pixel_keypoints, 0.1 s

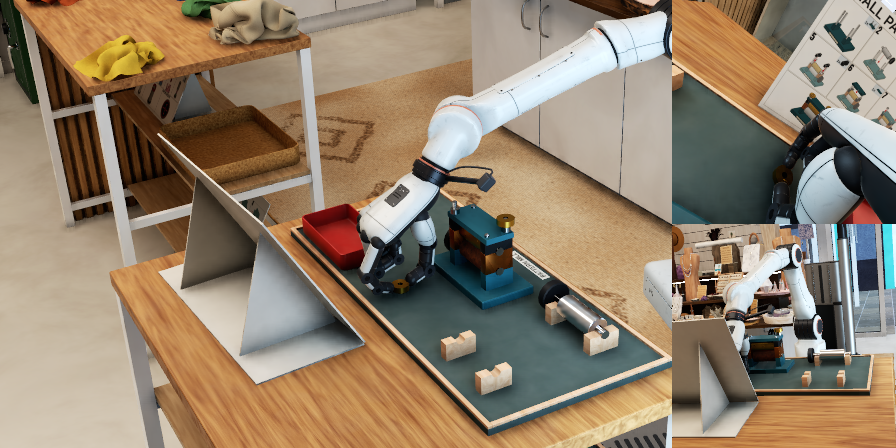R 108 110 1896, 8 89 45, -90 26 -35, 11, tips 24 45 154, 25 89 157, 9 64 89, -15 61 79, -31 59 72. Camera 994, -8 -88 -46

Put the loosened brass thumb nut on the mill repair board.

R559500499572590500553598499t500499500i500501500m500500500r500501500l501500500
